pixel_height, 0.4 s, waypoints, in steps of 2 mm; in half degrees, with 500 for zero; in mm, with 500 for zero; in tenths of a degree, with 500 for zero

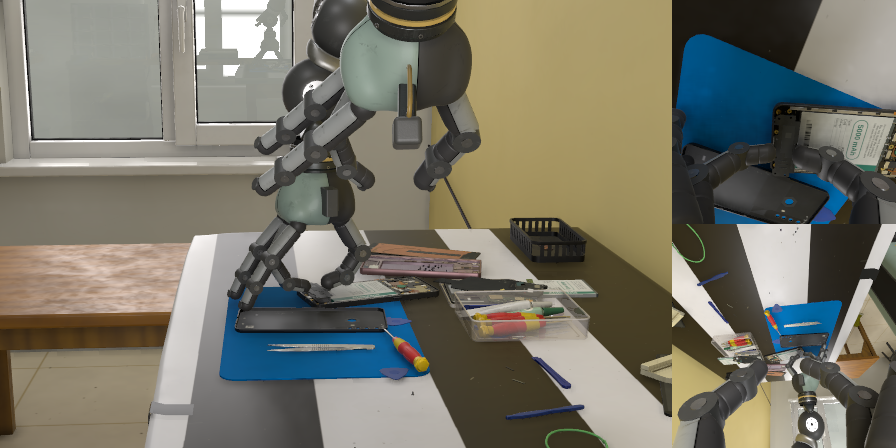R 47 132 763, -3 82 57, -100 0 -4, 30, tips 0 -25 145, 23 101 131, 0 23 147, -23 101 131. L -23 336 1118, 0 100 0, 93 0 36, 13, tips 0 16 128, 23 -91 138, 0 -14 131, -23 -91 138. Base. Camera 1051, 0 22 97, 100 0 0

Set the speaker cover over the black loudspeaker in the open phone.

R393172459500500500501t500500500i500502498m500500500r500503497 L314291356500500500487t500499499i500500500m500502499r500500500 B500500500
